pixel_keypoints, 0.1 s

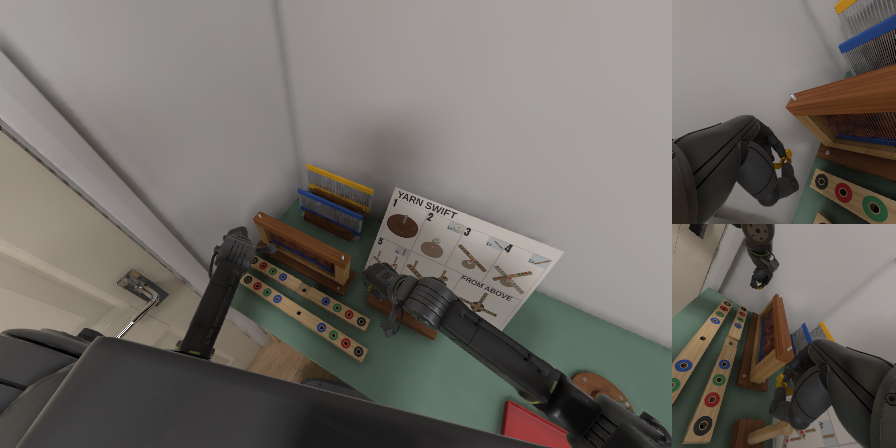R 83 158 632, -9 48 87, -58 -74 35, 3, tips 14 27 91, 15 48 91, 6 37 57, -8 34 51, -18 33 46. L -259 66 753, -7 46 89, 41 82 -39, 3, tips 14 -27 90, 15 -47 92, 5 -37 57, -8 -34 51, -18 -33 46. Base. Head 12 54. Camera 784, 0 -59 -81

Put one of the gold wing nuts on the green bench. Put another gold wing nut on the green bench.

R554606524544629519540621515t500502500i501498499m500500501r500500500l500500501 L398543513410568514409561509t500499499i500503499m500500500r500500500l500500500 B500500500
